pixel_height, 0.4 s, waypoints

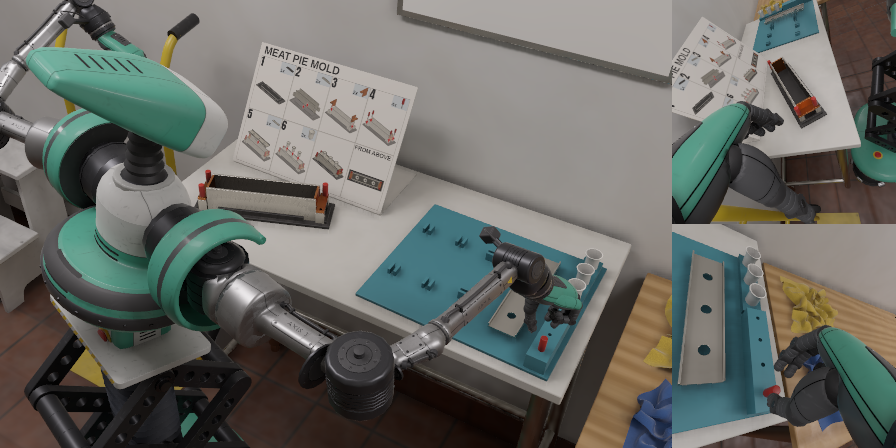R 387 1000 965, 0 100 1, 90 0 43, 26, tips 15 26 124, 23 68 125, 6 68 125, -10 40 66, -22 39 59. L -457 876 1540, -5 97 -24, -98 0 21, 96, tips 15 12 123, 21 -106 124, 4 -106 125, -13 -107 122, -28 -104 102. Base. Camera 1105, 1 63 78, 100 -2 0

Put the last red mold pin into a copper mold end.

R546328097500502499501t500500500i500500500m500500500r500500500l500500500 L126093229
